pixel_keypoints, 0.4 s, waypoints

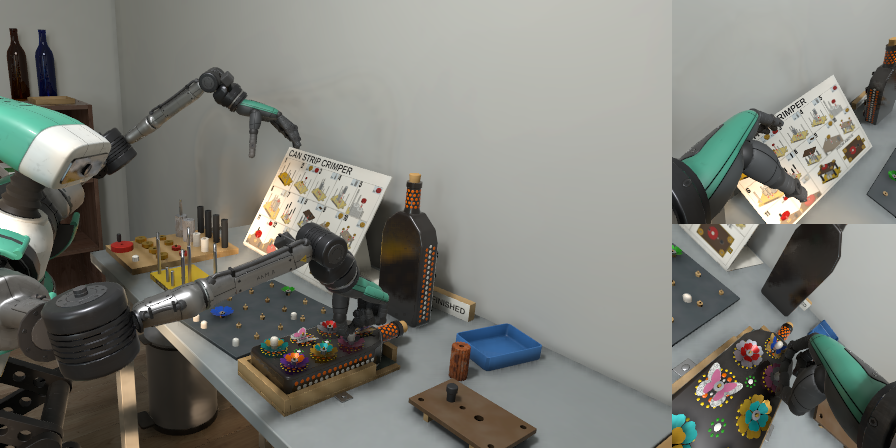R 30 192 1008, -4 95 30, 67 -20 71, 0, tips 18 40 105, 22 50 107, 6 44 72, -9 40 64, -21 39 58. L -151 -188 1448, 24 97 6, -93 25 -28, 96, tips 15 12 123, 21 -106 124, 4 -106 125, -13 -107 122, -28 -104 102. Base. Camera 555, 4 -95 -30

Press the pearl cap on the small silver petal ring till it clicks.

R520584506512682505519676505t506528476i504475476m500500496r500500497l500500496 L426315500416393500460378500 B500500500
